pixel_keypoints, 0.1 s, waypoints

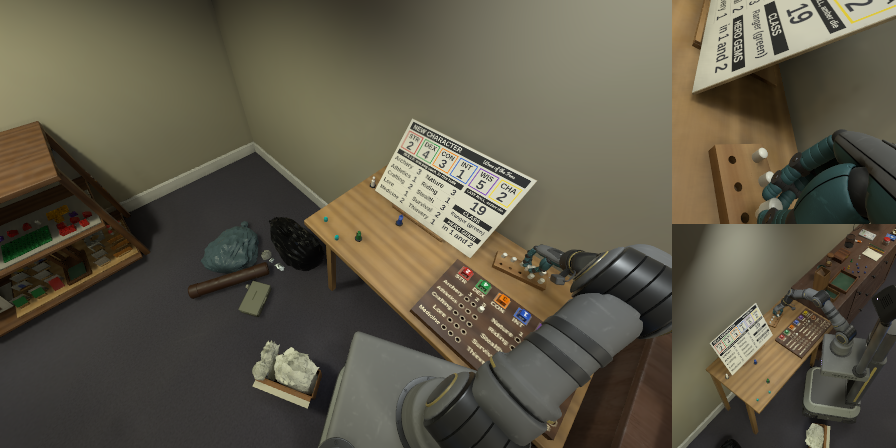R 570 125 742, 0 61 79, -5 -79 61, 7, tips 13 29 105, 20 47 106, 6 50 105. Base. Camera 1484, 0 -61 -80

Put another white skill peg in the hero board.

R728572376697607397692598390t500505498i500498499m500498500 B501500500
